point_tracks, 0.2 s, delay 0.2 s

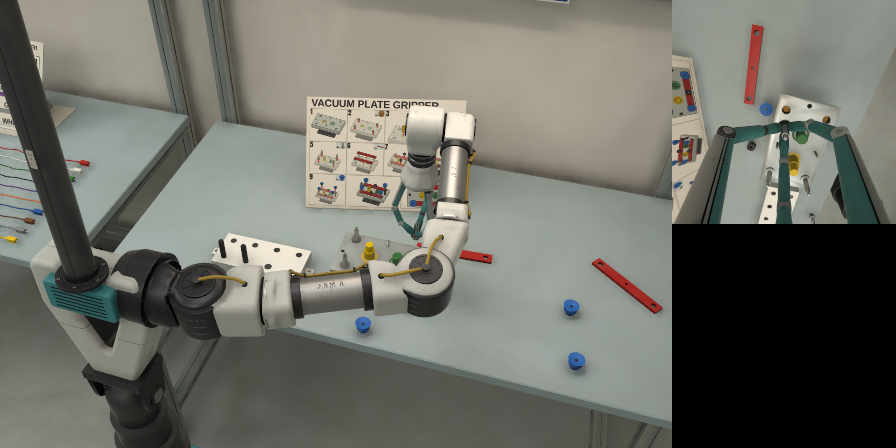R 185 13 1570, 2 73 68, -56 58 -60, 7, tips 0 -9 199, 10 6 199, -7 4 199. Base. Camera 1246, -2 -73 -68
0: (418.0, 189.2, 1.488)
1: (417.5, 225.3, 1.578)
2: (411.9, 232.1, 1.562)
3: (0.000, -0.009, 0.199)
4: (0.010, 0.006, 0.199)
5: (-0.007, 0.004, 0.199)
base: (0.000, 0.000, 0.000)

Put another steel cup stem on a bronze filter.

0: (424.3, 199.5, 1.501)
1: (423.1, 235.6, 1.589)
2: (419.0, 240.7, 1.577)
3: (0.000, -0.001, 0.197)
4: (-0.003, -0.001, 0.193)
5: (0.006, -0.001, 0.195)
